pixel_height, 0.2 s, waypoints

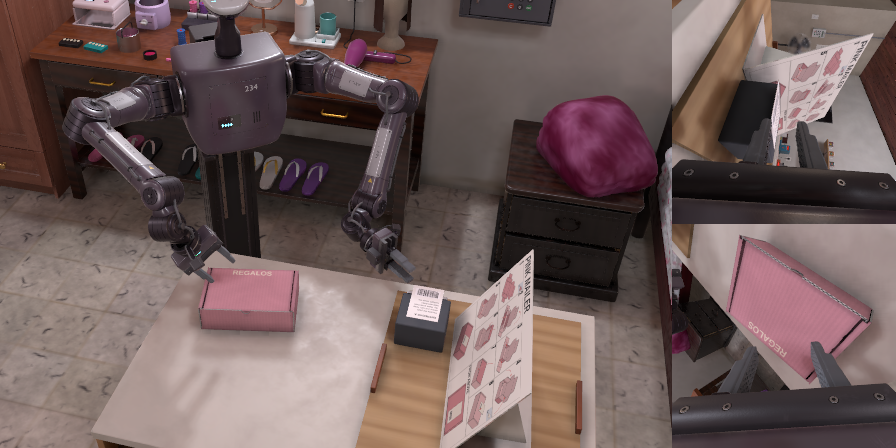R -271 1292 1418, 45 85 28, -72 53 -44, 60. L 194 1347 1465, 62 8 -78, 6 -100 -6, 27. Base. Camera 1450, 1 63 78, 100 -1 0

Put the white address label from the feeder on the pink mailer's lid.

R219266159500500500500 L411280087494500495497 B500500500
